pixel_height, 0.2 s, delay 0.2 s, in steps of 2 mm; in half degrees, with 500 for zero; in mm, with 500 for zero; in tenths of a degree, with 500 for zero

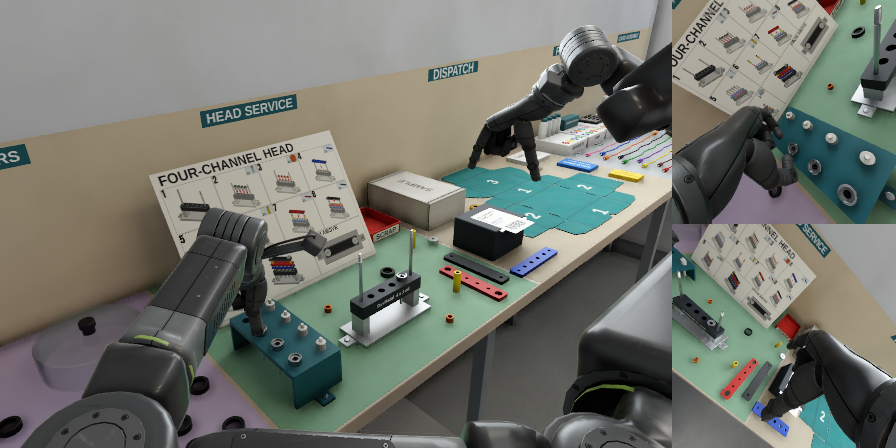R 289 292 828, 0 100 0, -77 0 63, 72, tips 15 -12 123, 15 105 124, 6 44 75, -10 40 66, -21 39 60. L -142 454 617, 0 100 0, 21 0 -98, 17, tips 17 -24 107, 17 -69 108, 6 -44 74, -10 -40 66, -21 -39 59. Base. Camera 1390, -2 43 90, 100 4 0

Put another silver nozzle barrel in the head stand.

R502168549500500500501t500500500i500500501m500500500r500500500l501500500 L257321466500500500501t499501500i500500500m500500500r500500499l500500500 B500500500
